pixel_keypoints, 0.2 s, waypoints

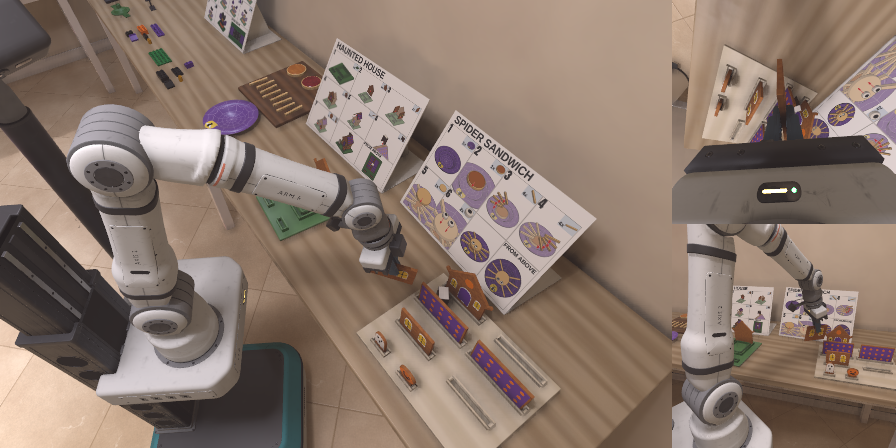R 122 91 871, 36 55 75, 31 -83 46, 6. Base. Camera 912, -5 -62 -78

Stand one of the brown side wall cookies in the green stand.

R523491538539541539540529536 B500500500
